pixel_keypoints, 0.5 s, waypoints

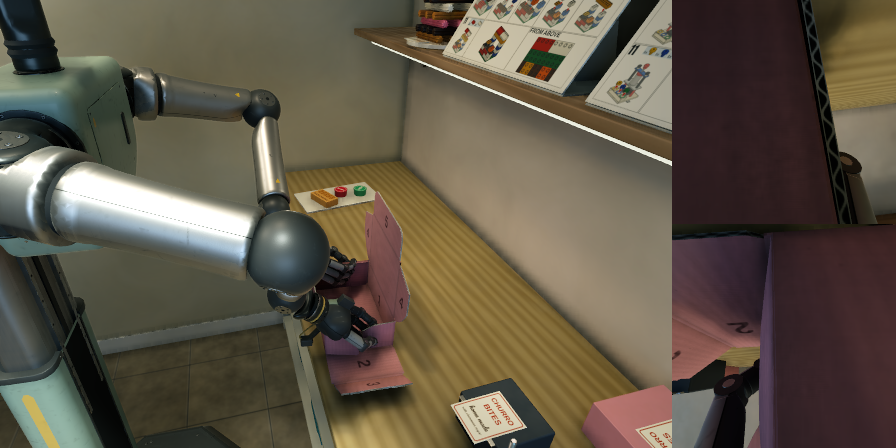R 76 252 946, 74 49 46, -21 -49 85, 0, tips 0 -8 144, 23 8 147, 0 7 146, -23 7 146. L 33 114 1125, 83 29 48, -20 -65 74, 5, tips 0 15 144, 23 -12 145, 0 -9 144, -23 2 139. Base. Camera 730, 0 -86 -50

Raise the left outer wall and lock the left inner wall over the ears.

R492642506534675504532666504t500499500i500501500m500501500r500501500 L475550508511565506512572511t500491497i500505499m500502500r500492505 B500500500
